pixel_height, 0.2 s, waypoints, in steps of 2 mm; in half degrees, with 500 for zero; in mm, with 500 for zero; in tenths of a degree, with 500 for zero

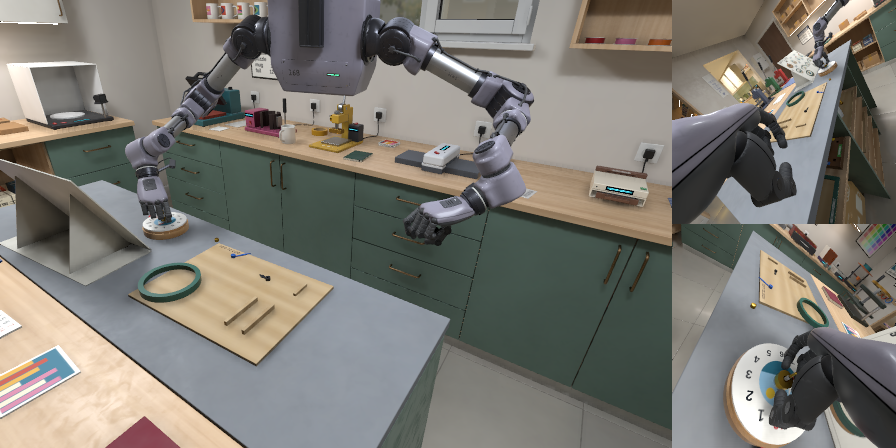R -530 536 1047, -1 100 1, 51 1 -86, 17, tips 16 24 108, 23 69 110, 5 44 74, -11 40 66, -27 38 59. L 204 430 752, -34 94 -3, 94 34 10, 10, tips 15 -29 108, 22 -64 109, 5 -44 74, -11 -40 66, -27 -38 59. Base. Camera 1453, 1 46 89, 100 -2 0

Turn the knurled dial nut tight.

R164219459500445499501t500500500i500500499m500500501r500500500l500500500 L418241511500500500501t500500500i500501500m500500500r500501500l500500500
